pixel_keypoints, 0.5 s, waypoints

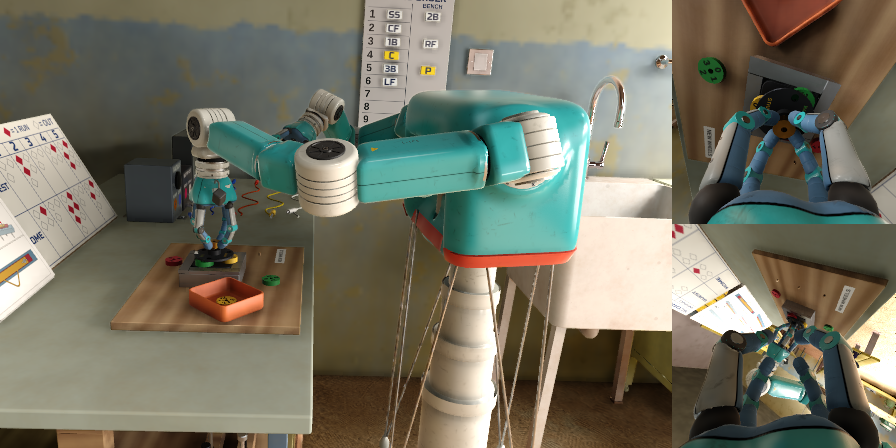R -136 -137 1295, -53 71 -47, 76 14 -63, 35, tips 0 -24 123, 24 0 123, 0 24 123, -24 0 123. L -231 32 1074, -4 96 28, -44 23 -87, 18, tips 0 16 123, 16 0 122, 0 -16 123, -16 0 123. Base. Camera 431, 5 -96 -28

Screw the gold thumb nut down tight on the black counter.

R469360500433408498447410502t500501500i500500500m500500500r500500500 L377431500372524515384524486t500487493i482500490m500518490r519500490 B500500500
